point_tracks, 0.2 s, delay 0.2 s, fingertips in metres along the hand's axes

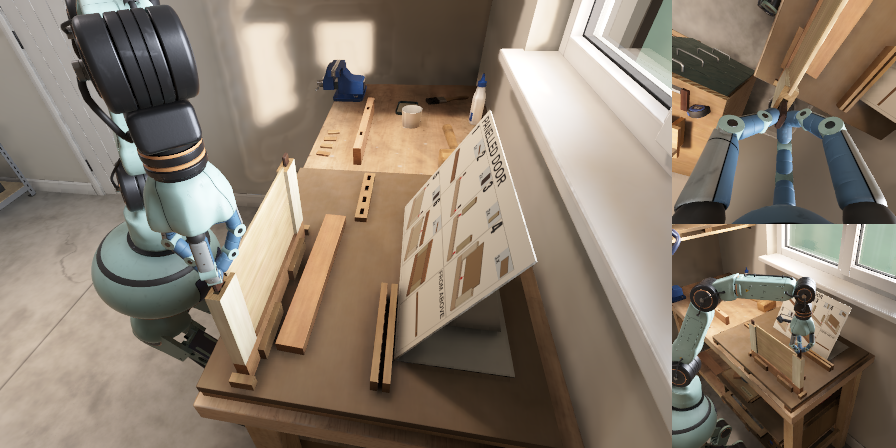R -154 55 467, 2 75 66, 97 13 -18, 5, tips 0 -14 147, 7 5 144, -8 5 145. Base. Camera 628, -5 -76 -65
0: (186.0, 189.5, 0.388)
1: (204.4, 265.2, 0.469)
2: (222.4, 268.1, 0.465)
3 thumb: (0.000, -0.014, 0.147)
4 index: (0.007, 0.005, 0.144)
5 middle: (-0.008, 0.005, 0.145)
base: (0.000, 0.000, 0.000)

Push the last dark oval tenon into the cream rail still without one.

0: (188.4, 196.0, 0.394)
1: (207.9, 270.0, 0.474)
2: (222.2, 272.4, 0.471)
3 thumb: (0.000, -0.001, 0.140)
4 index: (0.006, -0.003, 0.142)
5 middle: (-0.004, -0.004, 0.141)
